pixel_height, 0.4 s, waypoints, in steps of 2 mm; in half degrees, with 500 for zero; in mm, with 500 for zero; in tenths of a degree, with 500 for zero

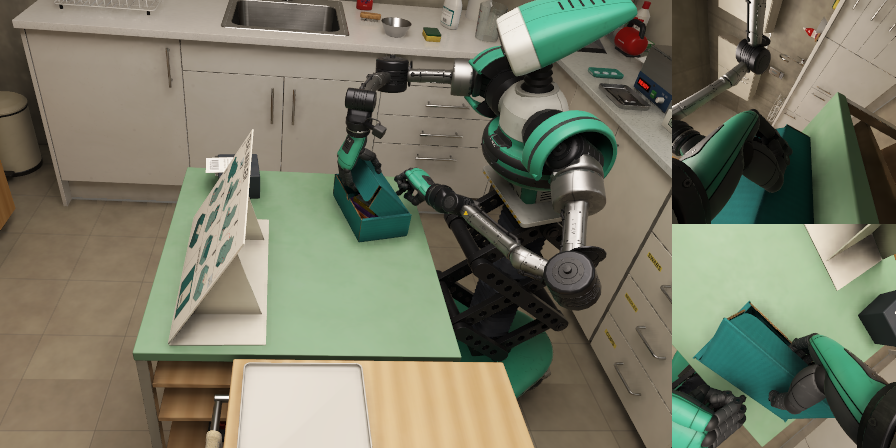R 154 769 1235, 58 78 25, -71 63 -32, 48, tips 15 16 124, 21 84 125, 4 75 125, -12 79 122, -27 87 109. L 248 821 1254, -56 73 40, 15 57 -81, 0, tips 21 -45 81, 17 -48 124, 6 -43 74, -10 -40 66, -22 -39 59. Base. Camera 1683, 5 60 80, 100 -9 0

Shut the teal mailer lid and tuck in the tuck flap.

R365177457498500505479t502522496i499490500m500496499r500496500l500501500 L399192431500500499500t500500500i500499501m501500501l500500500 B500500500
